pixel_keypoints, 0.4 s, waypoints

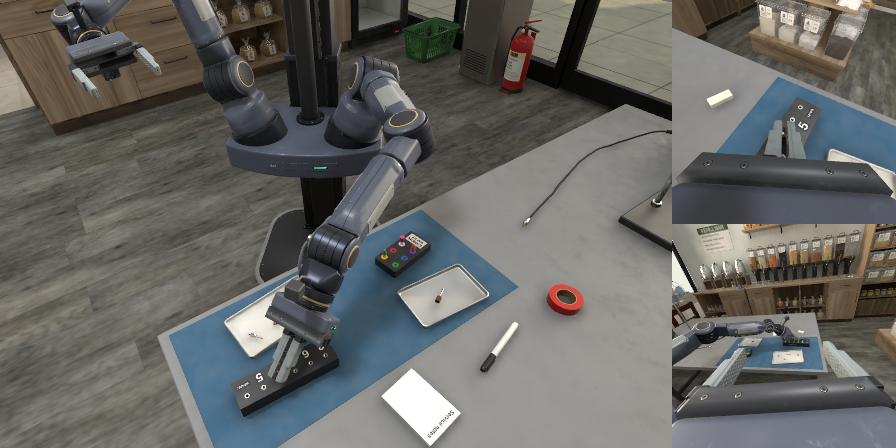R -397 -273 800, 66 63 -40, -74 50 -45, 110. L -94 245 704, -40 91 -5, -84 -35 42, 6. Camera 701, -4 -73 -68

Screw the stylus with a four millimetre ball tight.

R262239500322266500256301500 L486636476440713499447728497
